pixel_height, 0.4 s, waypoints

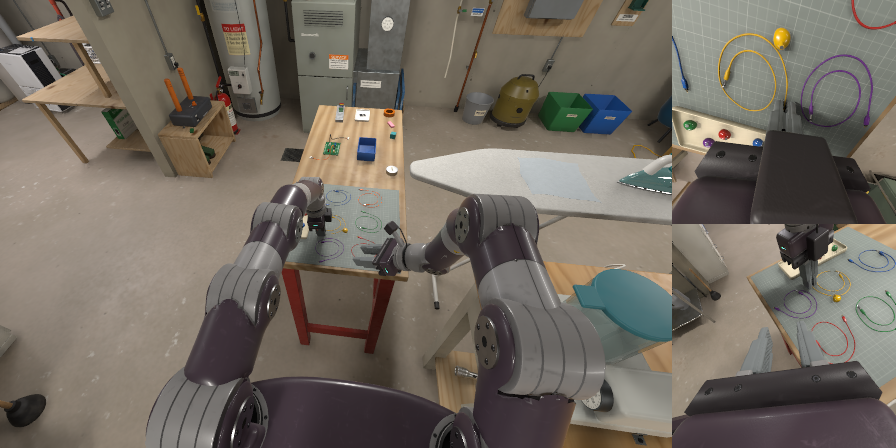R 75 687 480, -71 56 43, 51 -1 86, 36. L -51 777 644, 9 99 11, -6 12 -99, 5. Camera 792, 0 75 66, 100 0 0

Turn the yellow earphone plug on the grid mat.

R361254107 L320231019504545504496
